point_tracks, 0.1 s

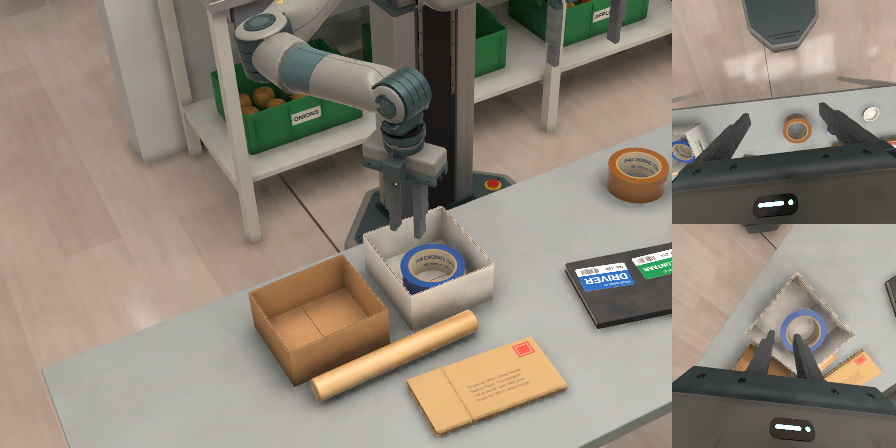R 120 2 1683, 8 76 64, 85 28 -44, 34. L 455 -326 1844, 7 76 65, 88 -36 32, 128. Camera 1224, -7 -76 -65
0: (404.1, 167.4, 1.606)
1: (392.5, 219.8, 1.695)
2: (421.2, 229.0, 1.671)
10: (588.7, -13.7, 1.766)
11: (614.5, 33.6, 1.868)
12: (550.2, 58.1, 1.821)

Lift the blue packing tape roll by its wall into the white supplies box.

0: (402.0, 135.5, 1.593)
1: (380.1, 186.8, 1.691)
2: (430.1, 202.1, 1.650)
10: (588.5, -13.9, 1.766)
11: (614.3, 33.5, 1.868)
12: (550.0, 57.9, 1.821)
